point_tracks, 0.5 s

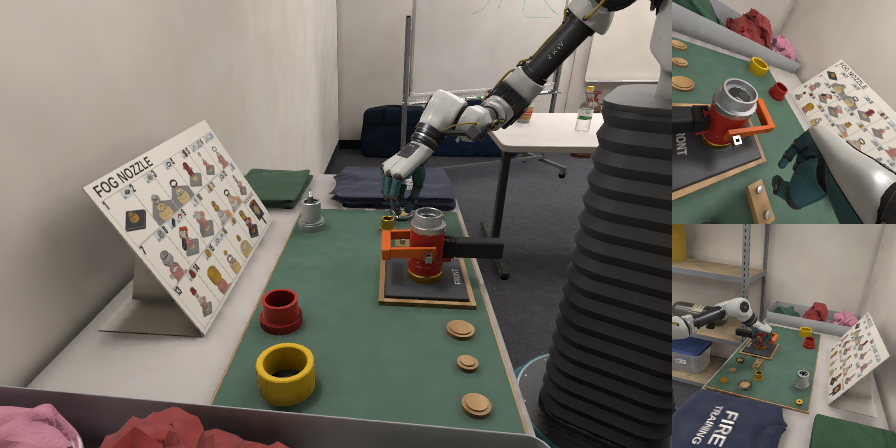R 140 -32 958, -3 92 38, -84 18 -52, 4, tips 16 32 123, 16 59 123, 6 44 73, -10 41 65, -21 39 59. Base. Camera 490, -2 -91 -42
0: (406.7, 151.8, 0.913)
1: (405.7, 206.9, 0.964)
2: (397.1, 208.8, 0.952)
3: (0.016, 0.032, 0.123)
4: (0.016, 0.059, 0.123)
5: (0.006, 0.044, 0.073)
6: (-0.010, 0.041, 0.065)
7: (-0.021, 0.039, 0.059)
base: (0.000, 0.000, 0.000)

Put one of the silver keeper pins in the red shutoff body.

0: (407.5, 169.9, 0.940)
1: (407.1, 222.7, 0.992)
2: (395.2, 224.2, 0.980)
3: (0.015, 0.029, 0.125)
4: (0.015, 0.065, 0.125)
5: (0.006, 0.043, 0.075)
6: (-0.010, 0.040, 0.067)
7: (-0.022, 0.039, 0.060)
